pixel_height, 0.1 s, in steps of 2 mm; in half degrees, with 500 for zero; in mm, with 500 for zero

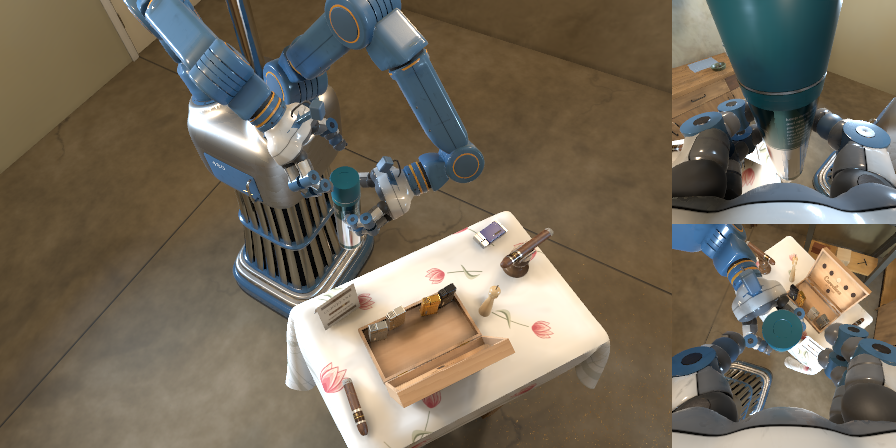R -66 630 500, 63 74 -21, -32 0 -95, 74, tips 0 -49 116, 15 47 118, -15 47 118. L -30 759 493, -93 26 -26, -27 0 96, 45, tips 0 36 115, 15 -32 117, -16 -32 117. Camera 1932, -7 85 52, 100 8 0

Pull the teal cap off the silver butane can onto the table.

R334172638500500500491t500505500i500495500m500495500 L351206587500500500485t500481492i500517493m500518493
